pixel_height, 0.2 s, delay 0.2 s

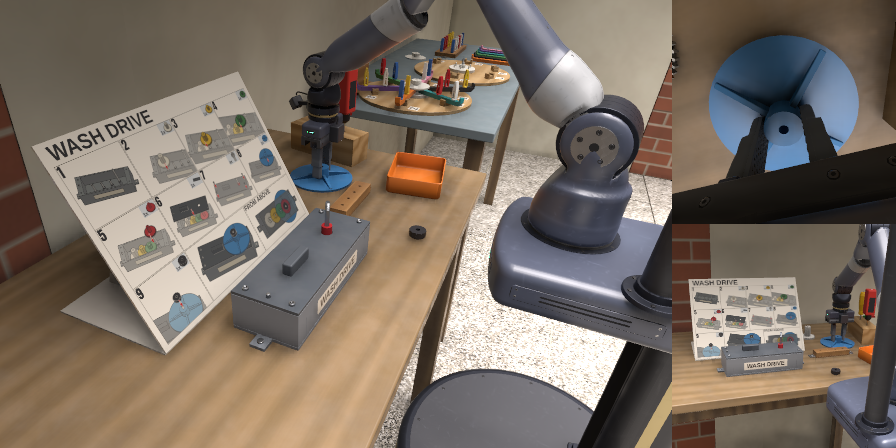R -12 468 1029, 0 100 0, 43 -1 90, 33. Base. Camera 493, 2 51 86, 100 -4 0

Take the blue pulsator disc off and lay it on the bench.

R321168024500499500535 B500500500
